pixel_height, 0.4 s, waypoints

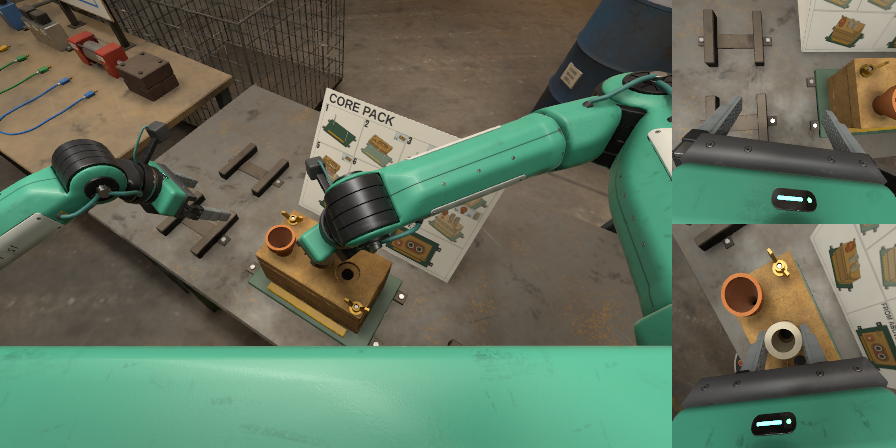R -25 487 273, -26 92 30, 76 1 65, 43. L -263 496 381, 40 82 41, 72 0 -70, 110. Base. Head 0 57. Camera 670, 0 84 54, 100 0 0

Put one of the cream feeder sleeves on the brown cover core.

R321248162500500500494 L206197174500500500500 B500500500 E500500
